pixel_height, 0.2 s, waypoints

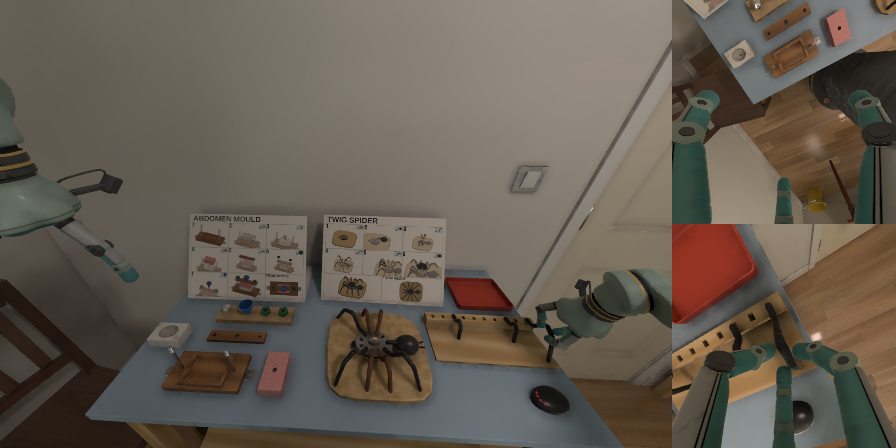R 572 546 377, 1 95 31, 46 27 -85, 23, tips 0 -19 147, 16 10 147, -17 10 147. L -395 233 257, 0 100 0, 100 0 -1, 142, tips 0 82 147, 71 -41 147, -71 -41 147. Base. Camera 630, 0 50 87, 100 0 0

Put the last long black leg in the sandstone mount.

R549330084500500500479t500504500i496497500m505497500 L074273396
